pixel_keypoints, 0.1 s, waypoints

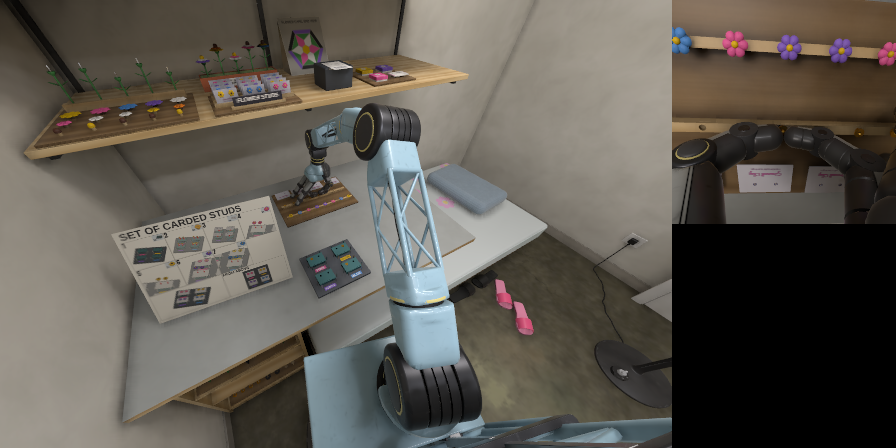R -88 -144 1093, -5 71 71, -88 30 -36, 1, tips 0 -14 157, 30 116 164, 0 10 160, -30 118 163. Base. Camera 1496, 0 -69 -72

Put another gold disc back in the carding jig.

R481421495482453493480454497t500500500i500500500m500498499r500501499 B501500499
